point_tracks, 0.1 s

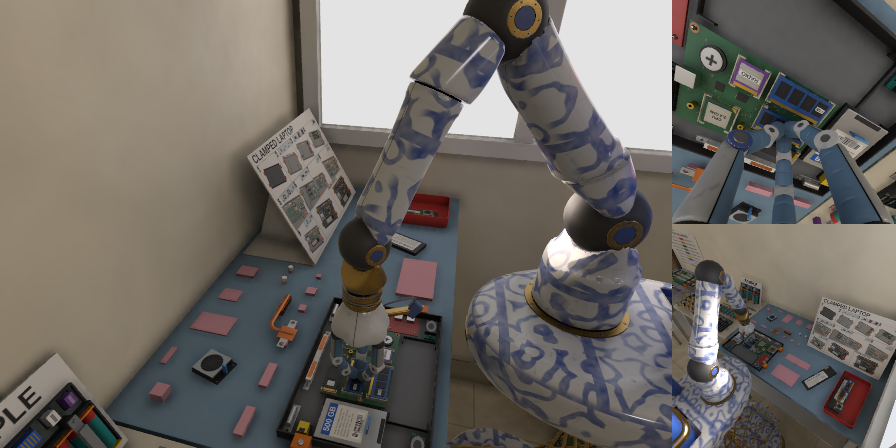R 38 245 720, -1 87 49, -28 47 -84, 0, tips 0 -7 147, 6 3 147, -6 3 147. Base. Camera 1401, 0 -87 -50
0: (360.1, 314.0, 0.661)
1: (358.7, 364.1, 0.729)
2: (355.9, 373.1, 0.712)
3: (0.000, -0.007, 0.147)
4: (0.006, 0.003, 0.147)
5: (-0.006, 0.003, 0.147)
base: (0.000, 0.000, 0.000)

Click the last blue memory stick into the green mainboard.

0: (359.5, 321.3, 0.669)
1: (361.8, 360.0, 0.756)
2: (352.5, 390.4, 0.700)
3: (0.000, 0.024, 0.124)
4: (-0.031, -0.018, 0.110)
5: (0.031, -0.018, 0.110)
